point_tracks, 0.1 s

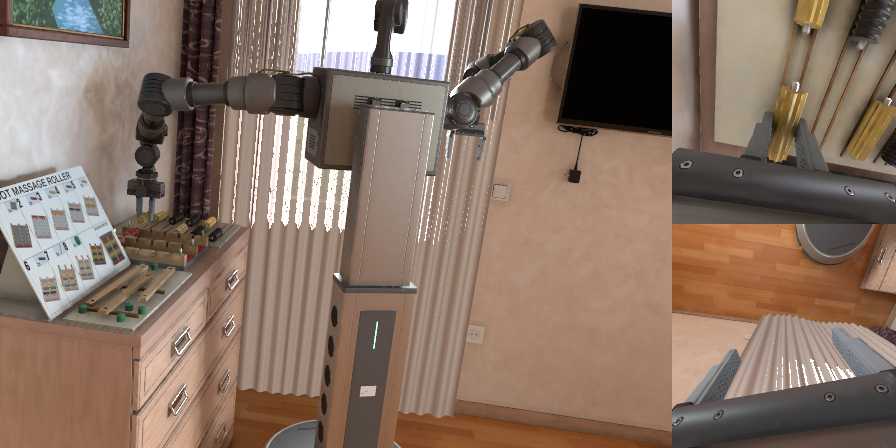R 453 -243 2255, -11 96 24, -96 -4 -28, 110. L -632 -23 2100, -11 96 25, 99 13 -5, 27. Base. Camera 601, 11 -96 -24
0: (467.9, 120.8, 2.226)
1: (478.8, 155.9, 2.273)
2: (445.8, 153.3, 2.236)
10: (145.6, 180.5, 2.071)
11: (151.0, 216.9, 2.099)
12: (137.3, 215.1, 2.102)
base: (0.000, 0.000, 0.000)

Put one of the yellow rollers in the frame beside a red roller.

0: (468.2, 120.8, 2.225)
1: (479.1, 156.0, 2.272)
2: (446.1, 153.4, 2.236)
10: (144.4, 173.1, 2.035)
11: (146.1, 209.8, 2.064)
12: (140.0, 209.0, 2.065)
